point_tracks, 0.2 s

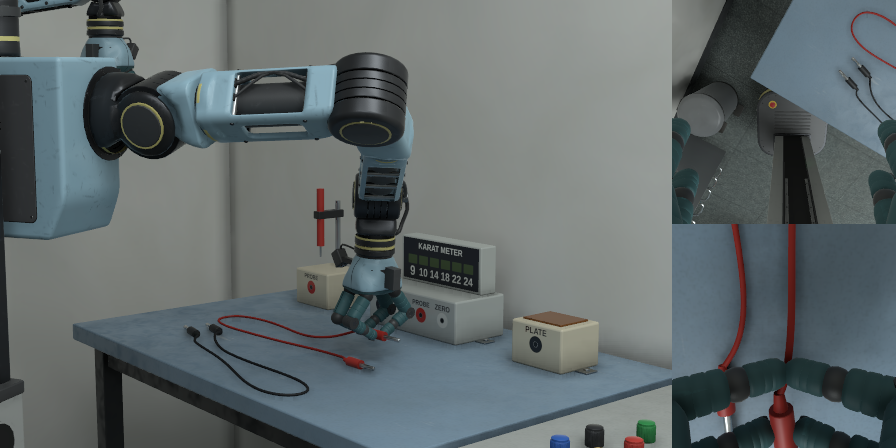R 49 175 1654, -4 98 20, 78 -9 62, 0, tips 19 -5 110, 19 8 110, -19 12 108, -19 -13 108. L -376 -172 1828, 0 99 14, 93 5 -36, 112, tips 19 66 131, 19 -66 131, -19 -66 131, -19 66 131. Base. Camera 435, 0 -99 -14
0: (372.3, 262.5, 1.630)
1: (363.0, 341.8, 1.647)
2: (373.2, 339.7, 1.660)
3: (0.019, -0.005, 0.110)
4: (0.019, 0.008, 0.110)
5: (-0.019, 0.012, 0.108)
6: (-0.019, -0.013, 0.108)
10: (104.6, 44.9, 1.812)
11: (141.7, 119.2, 1.805)
12: (73.0, 118.1, 1.852)
13: (0.019, 0.066, 0.131)
14: (0.019, -0.066, 0.131)
15: (-0.019, -0.066, 0.131)
16: (-0.019, 0.066, 0.131)
base: (0.000, 0.000, 0.000)

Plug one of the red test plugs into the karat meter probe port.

0: (371.7, 257.6, 1.632)
1: (362.4, 337.1, 1.649)
2: (371.9, 334.8, 1.662)
3: (0.019, 0.001, 0.105)
4: (0.019, -0.002, 0.103)
5: (-0.019, 0.006, 0.104)
6: (-0.019, -0.006, 0.104)
10: (104.7, 44.9, 1.812)
11: (141.8, 119.3, 1.805)
12: (73.0, 118.1, 1.852)
